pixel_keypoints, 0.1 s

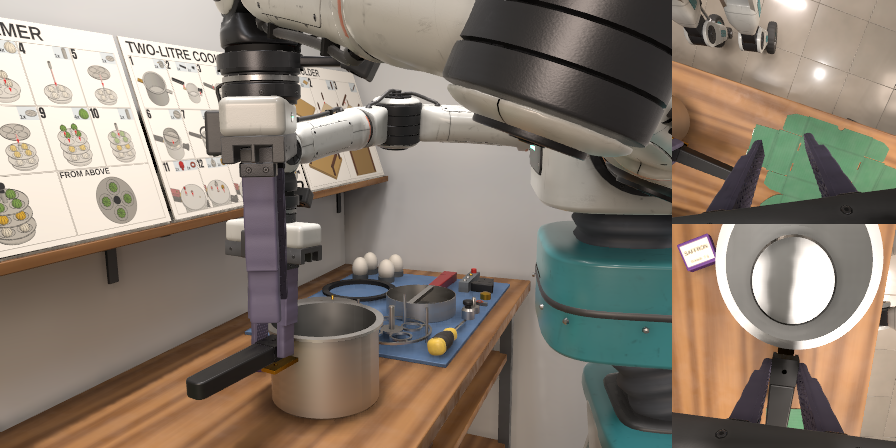R -86 162 793, -1 99 11, 83 7 -55, 34. L -57 62 508, 2 99 16, 0 16 -99, 55. Base. Camera 412, -3 -99 -16

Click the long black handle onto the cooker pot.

R436547500424674497449682504 L428398500 B500500500
